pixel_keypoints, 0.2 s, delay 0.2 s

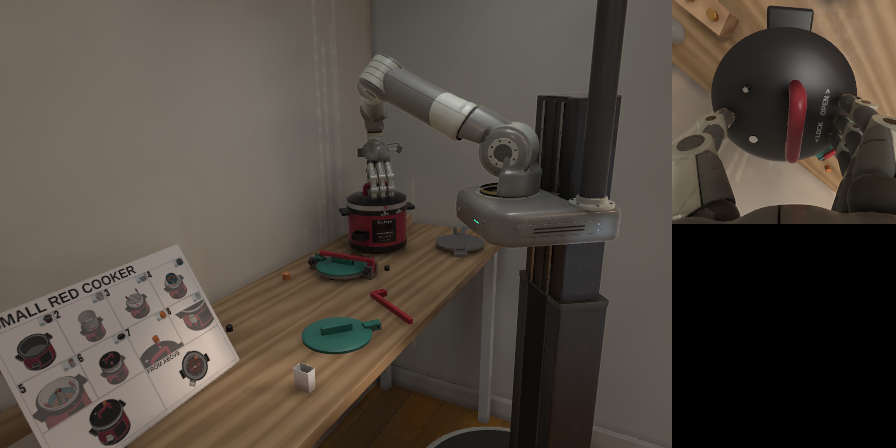R 147 -128 1795, 5 96 28, 19 26 -95, 141, tips 0 -82 176, 30 80 178, 0 83 178, -30 81 178. Base. Camera 607, -5 -96 -28

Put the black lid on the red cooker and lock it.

R538405502534448500544461505t500502500i500497501m500492501r500496501 B500500500
